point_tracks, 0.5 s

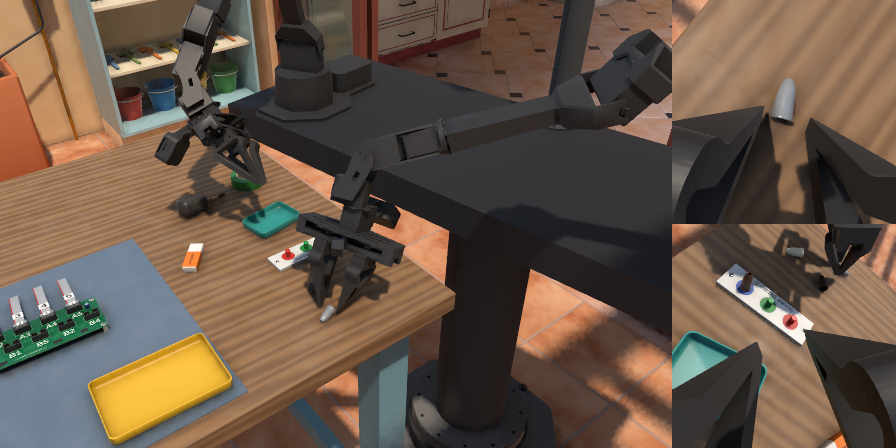R -126 -71 939, 56 82 -8, -19 3 -98, 27. L -5 104 829, -24 95 22, -84 -31 44, 27. Camera 575, -4 -82 -57
0: (213.5, 115.9, 0.949)
1: (259.6, 178.3, 0.963)
2: (249.9, 177.1, 0.916)
10: (352.6, 215.9, 0.803)
11: (317.8, 292.0, 0.839)
12: (346.1, 304.4, 0.818)

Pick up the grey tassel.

0: (213.4, 115.8, 0.949)
1: (259.5, 178.3, 0.962)
2: (249.9, 177.0, 0.916)
10: (351.6, 219.2, 0.803)
11: (318.7, 296.0, 0.838)
12: (341.4, 306.2, 0.821)
